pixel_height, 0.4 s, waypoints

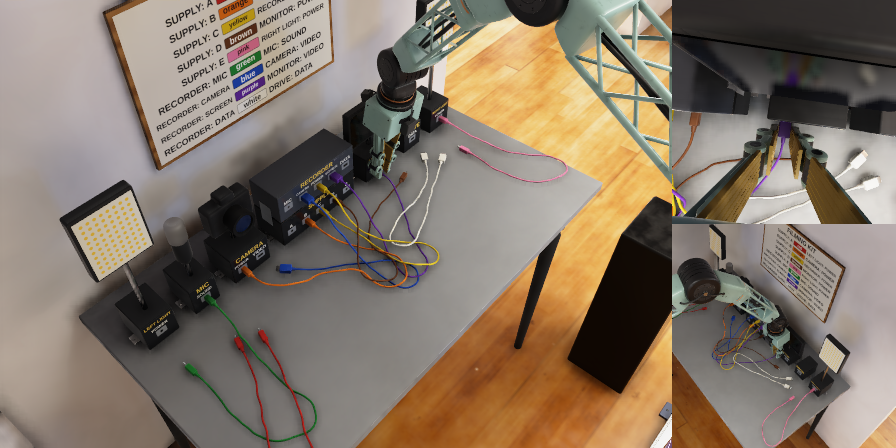R 66 1110 1212, -13 98 12, 69 0 72, 20. Base. Camera 1168, -3 74 67, 100 4 0

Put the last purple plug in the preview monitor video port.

R380166057499500499517 B500500500
